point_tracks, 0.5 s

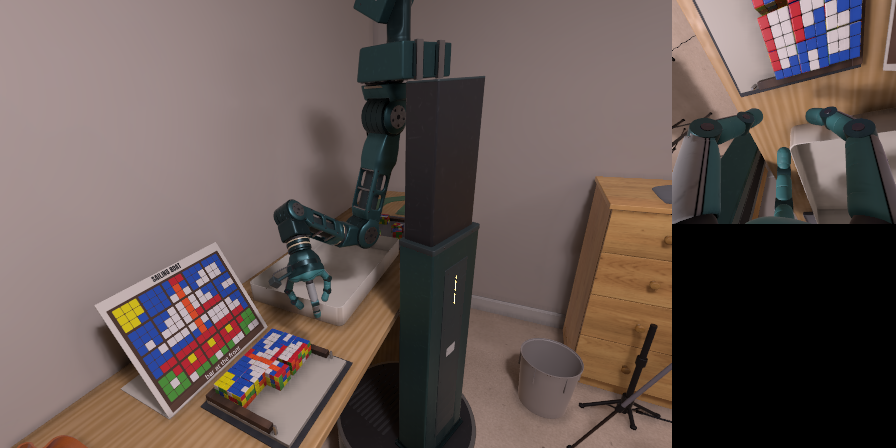R -58 210 880, 18 91 37, -26 -32 91, 58, tips 0 -37 153, 33 19 153, -32 18 152. Base. Camera 1443, -7 -92 -38
0: (303.0, 263.6, 0.835)
1: (316.0, 311.5, 0.844)
2: (310.1, 295.4, 0.915)
3: (0.000, -0.037, 0.153)
4: (0.033, 0.019, 0.153)
5: (-0.032, 0.018, 0.152)
base: (0.000, 0.000, 0.000)

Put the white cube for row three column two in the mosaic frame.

0: (307.2, 238.2, 0.964)
1: (308.0, 282.1, 0.963)
2: (305.7, 270.4, 1.036)
5: (-0.032, 0.019, 0.152)
